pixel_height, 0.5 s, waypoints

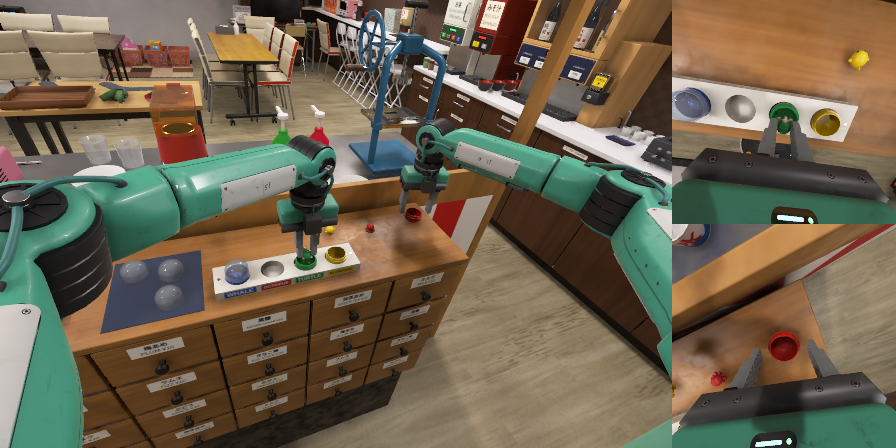R 261 484 718, 1 100 1, 99 -1 11, 66. L -23 462 500, 1 100 0, 94 -1 33, 20. Camera 525, 5 61 79, 100 -9 0

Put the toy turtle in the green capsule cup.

R413212024500500500500 L305253047500500500496
